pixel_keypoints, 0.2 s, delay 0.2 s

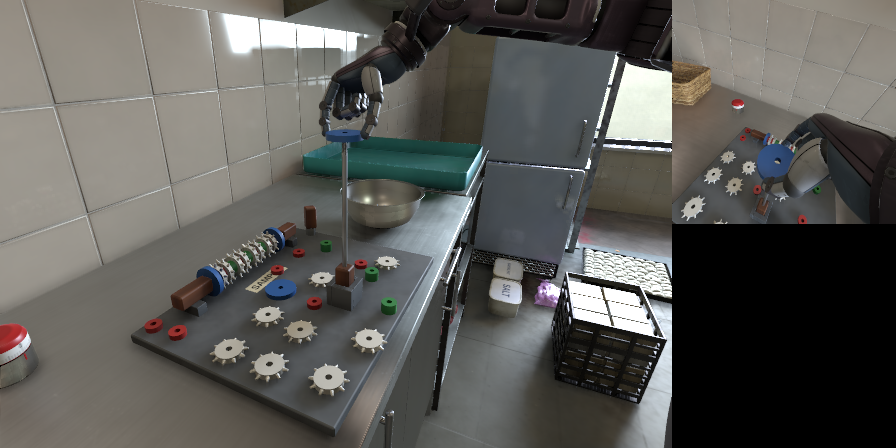R 13 -127 500, -19 98 -2, -89 -17 43, 30, tips 14 10 105, 13 68 105, 5 38 53, -9 36 47, -18 35 43. Base. Camera 372, -1 -92 -40

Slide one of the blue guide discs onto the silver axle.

R526236506520366513498363500t501517498i501485498m500500500r500499500l500499501 B500500500
